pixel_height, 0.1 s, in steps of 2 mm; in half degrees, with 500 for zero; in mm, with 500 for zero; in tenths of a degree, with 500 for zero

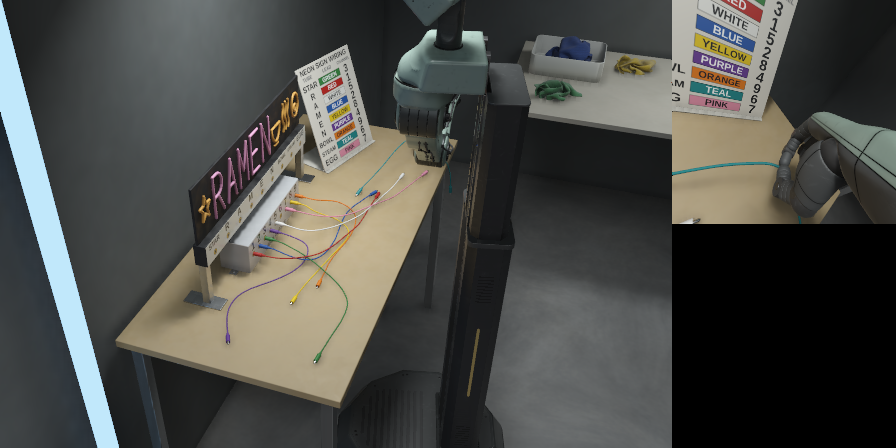R 297 1350 2410, -12 99 0, -29 -3 96, 0, tips 23 47 130, 27 62 131, 8 54 76, -13 52 67. Base. Camera 2305, 0 59 81, 100 0 0

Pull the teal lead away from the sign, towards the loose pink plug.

R414141465500519503500t500508495i500493496m500500500r500500501 B500500500
